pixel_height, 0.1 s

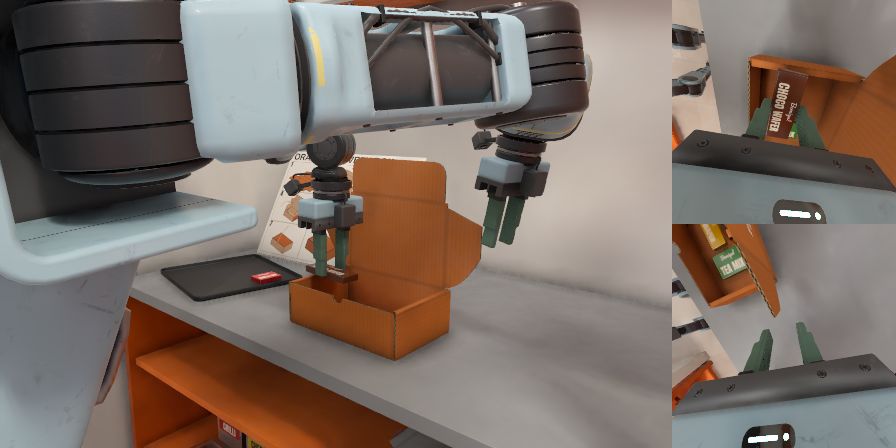R 247 183 800, -14 98 11, 78 4 62, 34. L -10 258 907, -1 100 0, 74 1 67, 35. Base. Camera 361, 0 20 98, 100 1 0

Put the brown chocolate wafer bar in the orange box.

R497235179500500500500 L337290061500494499494
